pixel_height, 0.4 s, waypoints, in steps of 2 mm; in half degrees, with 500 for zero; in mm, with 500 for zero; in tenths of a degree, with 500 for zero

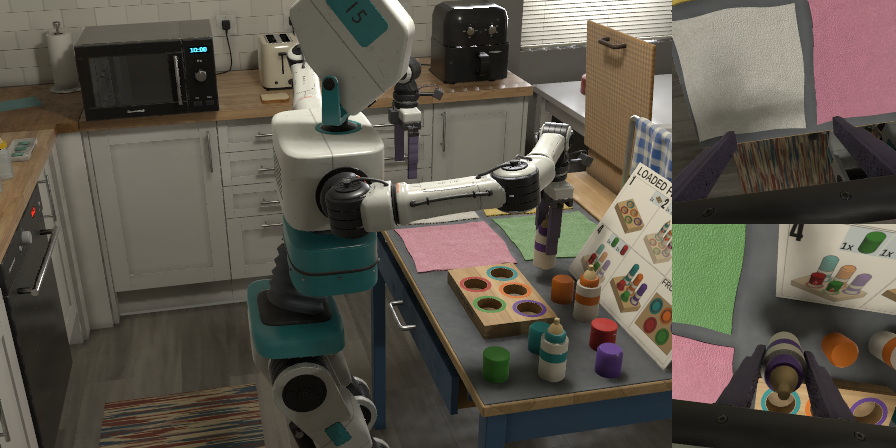R 461 822 1638, 0 100 0, 18 0 -98, 49. L 166 757 2005, 0 100 0, 17 0 -98, 128. Base. Camera 1776, -1 42 91, 100 3 0

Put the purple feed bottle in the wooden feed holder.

R543242491500500500494 L405164510 B500500500
